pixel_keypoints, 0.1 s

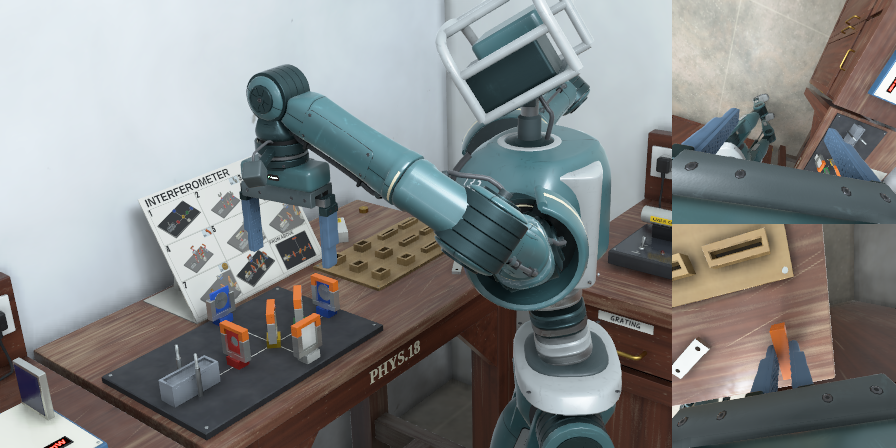R 391 26 2326, 6 92 38, 67 -32 67, 15. L -58 33 1226, 6 93 37, -82 -17 54, 110. Base. Camera 1824, -7 -92 -38

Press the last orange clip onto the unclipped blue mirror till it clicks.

R655429494653498496657494492 L448406500 B500500500
